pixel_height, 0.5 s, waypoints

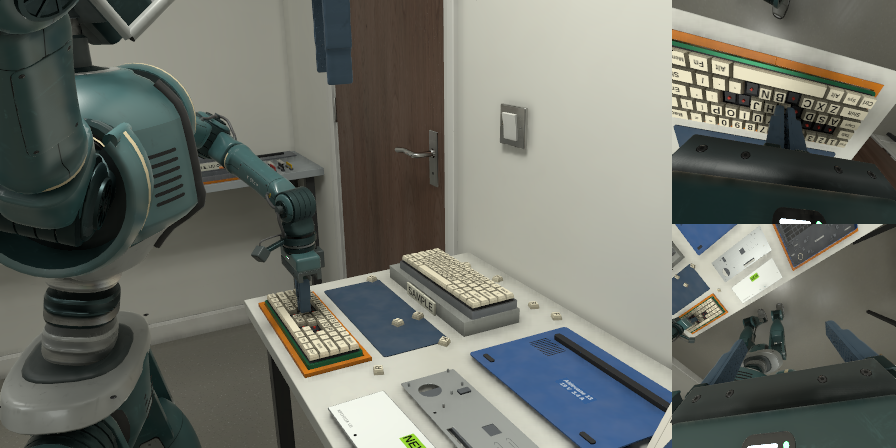R -6 48 600, 0 100 0, 10 0 -99, 110. L -98 553 1147, 0 100 0, -37 0 93, 3. Base. Camera 599, -2 32 95, 100 6 0

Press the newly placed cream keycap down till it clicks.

R332064551 L303308038500499499503 B500500500
